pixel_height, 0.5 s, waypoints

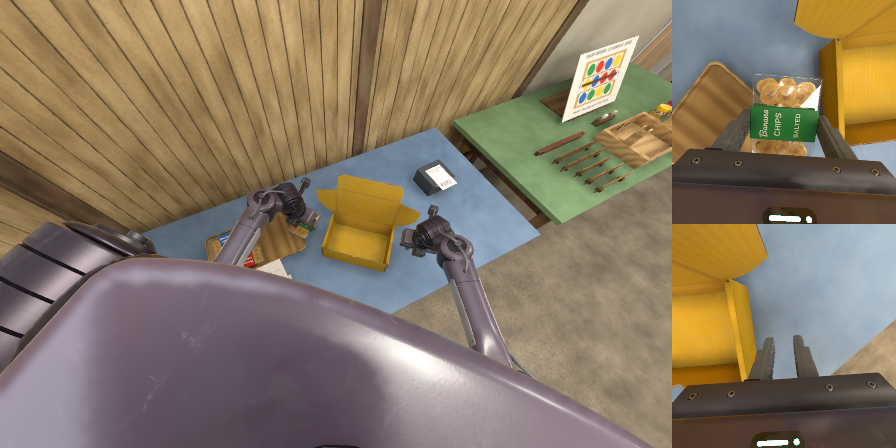R 258 753 321, 6 98 20, 96 0 -27, 22. L -112 752 419, 9 98 18, 88 0 -47, 77. Base. Camera 877, 0 88 48, 100 0 0

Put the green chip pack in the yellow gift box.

R412247124 L359232118500476500495 B500500500
